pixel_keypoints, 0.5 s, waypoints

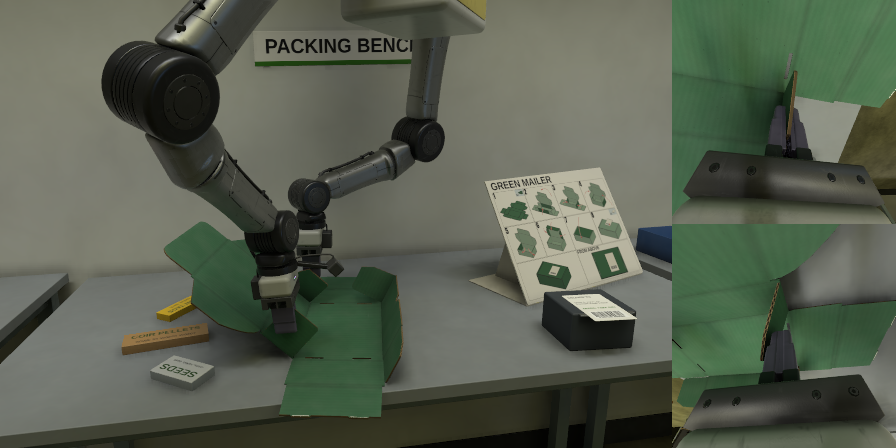R -55 107 1088, 3 98 21, 6 -22 98, 0. L -90 180 862, 11 97 23, -6 24 -97, 2. Base. Camera 1245, -3 -97 -24

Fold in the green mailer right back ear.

R463512473465593475467588476 L441556500450653503450647497 B500500500
